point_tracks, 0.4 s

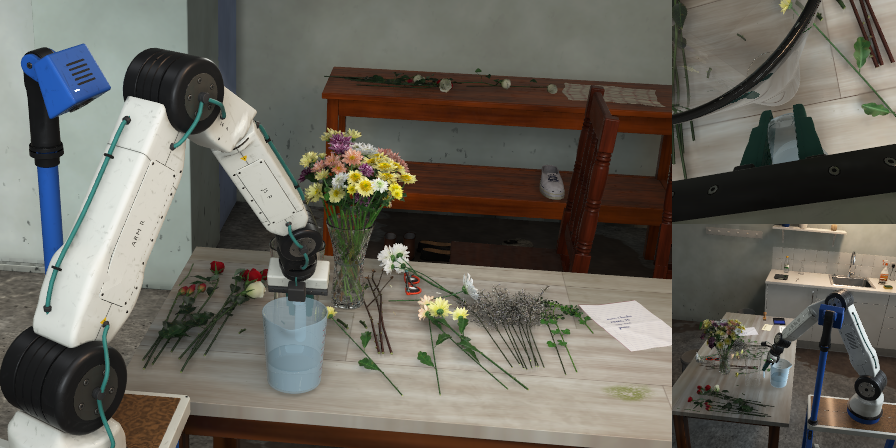R -68 162 1994, 1 67 74, 100 6 -7, 21. Camera 1000, 3 -93 -37
0: (297.5, 267.6, 1.905)
1: (289.2, 306.6, 1.996)
2: (310.5, 308.0, 1.993)

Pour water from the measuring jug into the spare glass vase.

0: (274.0, 245.1, 1.884)
1: (268.6, 284.5, 1.975)
2: (279.1, 284.7, 1.976)
